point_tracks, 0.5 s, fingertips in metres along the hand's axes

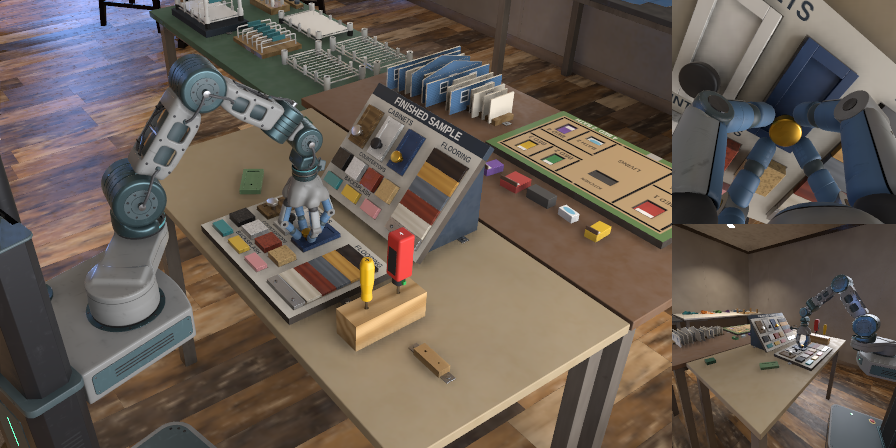R -70 16 1848, 1 82 58, 40 53 -75, 31, tips 0 -25 156, 25 0 156, 0 25 156, -25 0 156. Base. Camera 1137, -1 -82 -58
0: (304.5, 188.4, 1.778)
1: (302.4, 224.3, 1.867)
2: (310.1, 235.3, 1.829)
3 thumb: (0.000, -0.025, 0.156)
4 index: (0.025, 0.000, 0.156)
5 middle: (0.000, 0.025, 0.156)
6 ring: (-0.025, 0.000, 0.156)
base: (0.000, 0.000, 0.000)

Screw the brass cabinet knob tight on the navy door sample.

0: (304.6, 188.5, 1.778)
1: (295.5, 230.1, 1.847)
2: (317.4, 229.4, 1.848)
3 thumb: (0.000, -0.026, 0.156)
4 index: (0.027, 0.000, 0.157)
5 middle: (0.000, 0.027, 0.157)
6 ring: (-0.027, 0.000, 0.157)
